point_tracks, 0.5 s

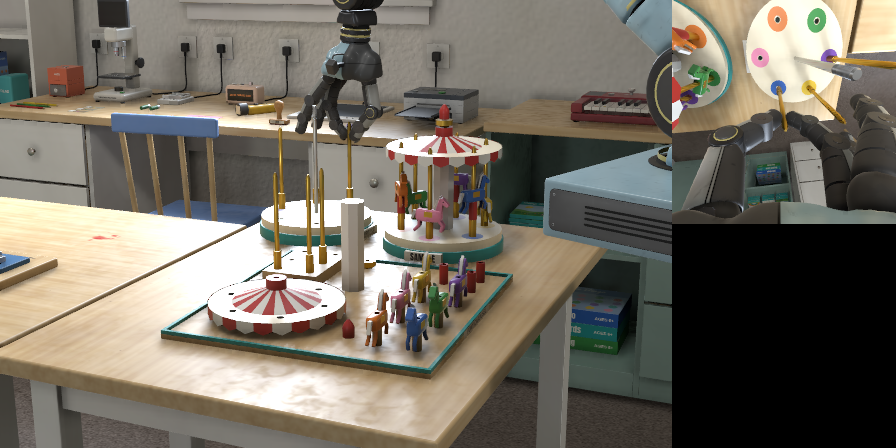R 27 -188 2141, -6 95 30, -86 -20 48, 2, tips 0 -14 175, 30 95 176, 0 11 177, -30 95 177. Base. Camera 575, -1 -97 -26
0: (352.2, 69.1, 2.104)
1: (353.2, 129.7, 2.135)
2: (343.5, 127.9, 2.146)
3: (0.000, -0.014, 0.175)
4: (0.030, 0.095, 0.176)
5: (0.000, 0.011, 0.177)
6: (-0.030, 0.095, 0.177)
base: (0.000, 0.000, 0.000)

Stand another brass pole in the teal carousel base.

0: (352.3, 73.6, 2.106)
1: (352.8, 134.1, 2.137)
2: (344.2, 132.4, 2.147)
3: (0.000, -0.015, 0.175)
4: (0.030, 0.095, 0.177)
5: (0.000, 0.013, 0.177)
6: (-0.030, 0.094, 0.177)
